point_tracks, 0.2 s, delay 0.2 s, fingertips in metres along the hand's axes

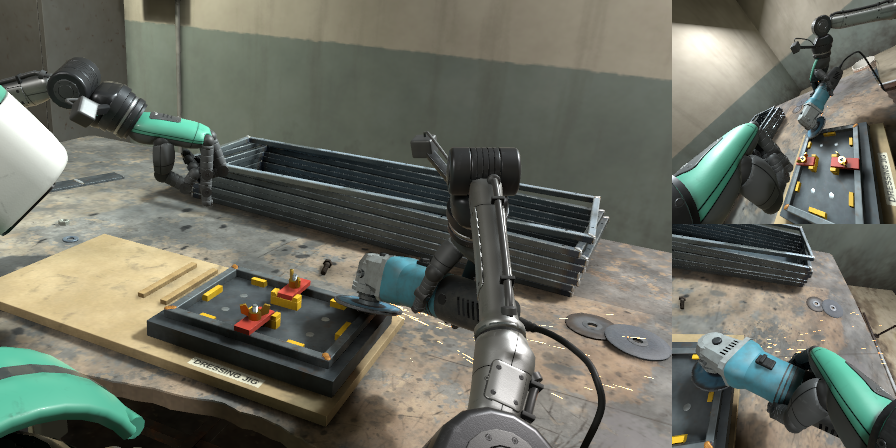R 125 105 802, -48 79 37, 73 12 68, 37, tips 19 22 124, 19 78 125, 3 70 125, -12 66 121, -27 81 109. L -178 -37 875, 27 88 38, -94 32 -7, 0, tips 21 -44 80, 18 -45 124, 6 -44 74, -10 -40 66, -23 -38 60. Base. Camera 500, 7 -93 -35
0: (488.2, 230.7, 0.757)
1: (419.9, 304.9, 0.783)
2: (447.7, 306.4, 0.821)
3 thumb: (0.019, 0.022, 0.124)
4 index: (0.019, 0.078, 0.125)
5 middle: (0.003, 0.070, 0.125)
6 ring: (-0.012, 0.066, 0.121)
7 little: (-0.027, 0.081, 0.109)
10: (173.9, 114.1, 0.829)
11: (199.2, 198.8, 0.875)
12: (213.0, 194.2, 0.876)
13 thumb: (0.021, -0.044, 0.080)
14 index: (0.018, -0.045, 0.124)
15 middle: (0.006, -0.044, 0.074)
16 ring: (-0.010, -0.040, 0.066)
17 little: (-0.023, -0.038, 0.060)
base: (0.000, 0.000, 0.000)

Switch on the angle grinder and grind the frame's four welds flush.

0: (488.7, 226.3, 0.755)
1: (424.2, 301.2, 0.785)
2: (444.8, 302.4, 0.814)
3 thumb: (0.021, 0.064, 0.105)
4 index: (0.020, 0.049, 0.117)
5 middle: (0.005, 0.056, 0.120)
6 ring: (-0.012, 0.061, 0.120)
10: (172.8, 113.5, 0.828)
11: (198.3, 198.3, 0.873)
12: (212.2, 193.7, 0.875)
14 index: (0.017, -0.047, 0.124)
16 ring: (-0.010, -0.040, 0.067)
